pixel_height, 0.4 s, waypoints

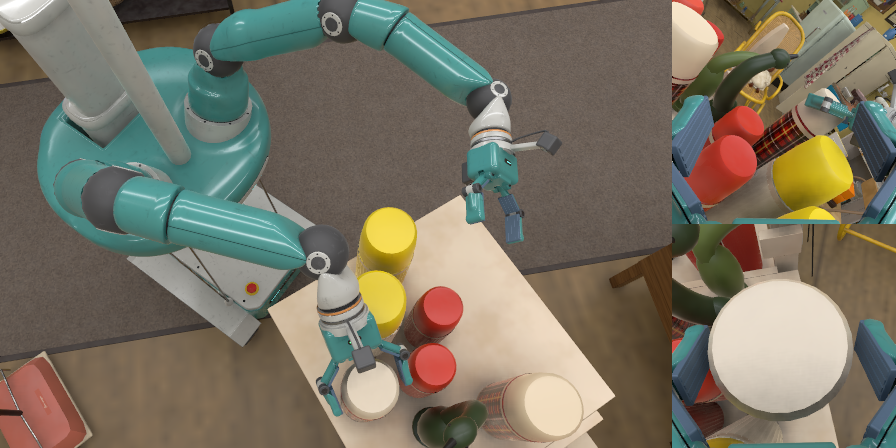R 45 783 42, 30 62 -73, -92 0 -38, 96. L 231 725 269, -6 0 -100, -72 -69 4, 96. Camera 1094, -1 93 37, 100 1 0

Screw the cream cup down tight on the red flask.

R374393311500449500500 L495232369
